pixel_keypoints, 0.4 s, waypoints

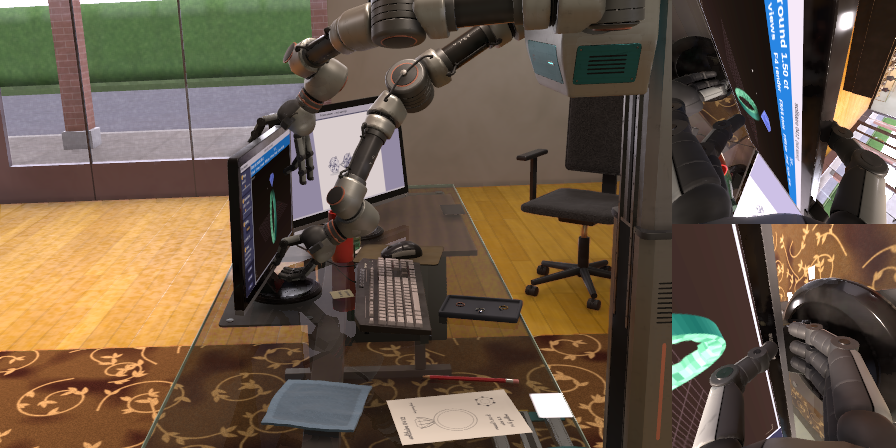R -130 103 1943, -80 52 31, 57 81 11, 13, tips 0 -17 146, 23 14 147, 0 14 147, -23 14 147. L -151 -164 1858, -57 71 42, -75 -66 9, 91, tips 0 55 145, 23 -103 129, 0 -53 147, -23 -103 129. Base. Camera 666, -4 -96 -26

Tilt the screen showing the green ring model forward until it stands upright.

R497511497453539497463558497t500500500i500500500m500500500r500500500 L466317490423356490453396490t500501500i500500500m500517500r500500500 B500500500
